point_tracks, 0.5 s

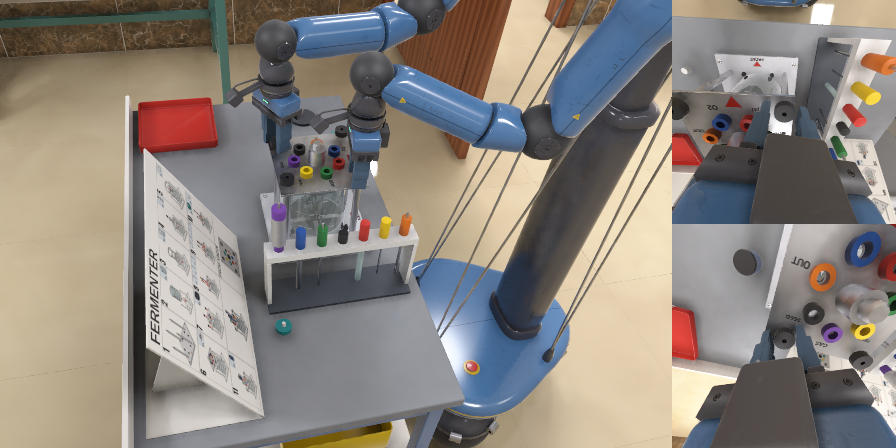R -122 -170 1218, -7 69 72, 66 57 -48, 33. L 42 -96 1157, -8 70 71, 9 72 -69, 38. Base. Camera 959, 7 -69 -72
0: (275.3, 90.2, 1.131)
1: (267.7, 133.6, 1.231)
2: (283.6, 146.6, 1.205)
10: (363.7, 123.4, 1.071)
11: (358.4, 183.7, 1.137)
12: (354.8, 164.0, 1.177)
base: (0.000, 0.000, 0.000)

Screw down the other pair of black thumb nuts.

0: (276.1, 86.2, 1.128)
1: (265.9, 130.3, 1.226)
2: (286.9, 142.6, 1.203)
10: (364.4, 120.1, 1.071)
11: (361.9, 180.5, 1.137)
12: (353.7, 161.0, 1.176)
